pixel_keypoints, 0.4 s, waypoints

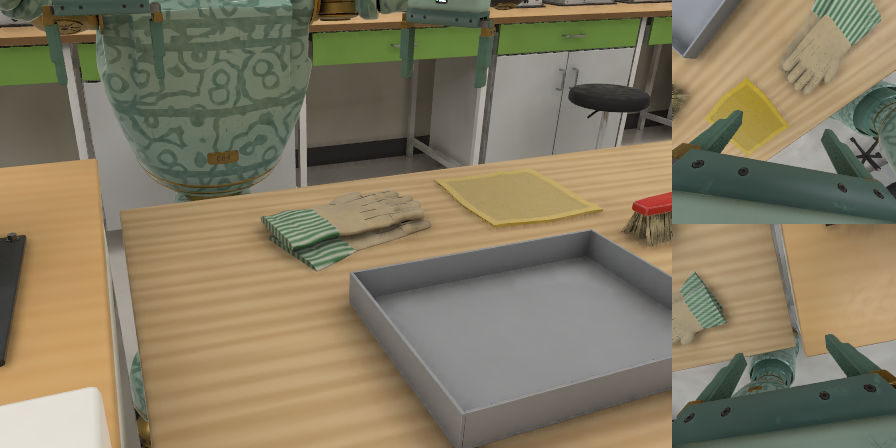R -294 -200 815, -1 91 42, -94 14 -32, 110. L 162 -227 943, -1 91 42, -83 -24 50, 110. Camera 412, 1 -91 -42

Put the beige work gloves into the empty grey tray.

R262133500327267500223276500 L605151501568265515630286485
